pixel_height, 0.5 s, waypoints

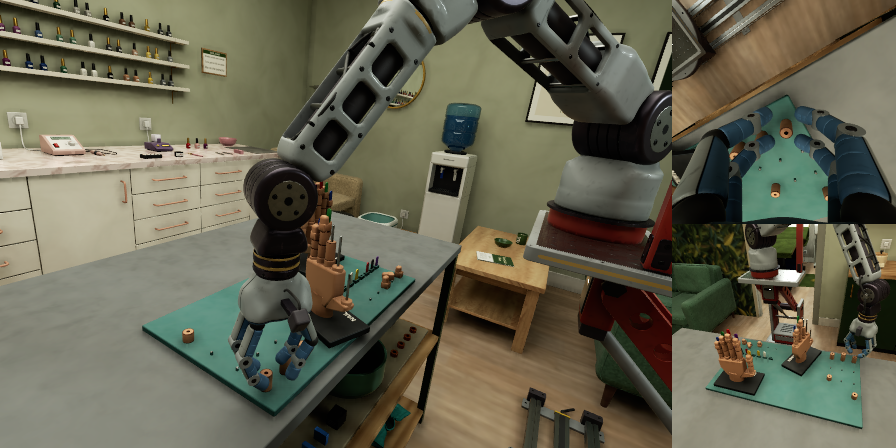R -57 349 422, 1 100 1, -87 1 -50, 24, tips 18 -20 146, 18 20 146, -18 20 146, -18 -19 146. Camera 412, 3 30 95, 100 -9 0

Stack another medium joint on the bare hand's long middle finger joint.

R270377044499501501499t500501500i500499500m500500500r500501500
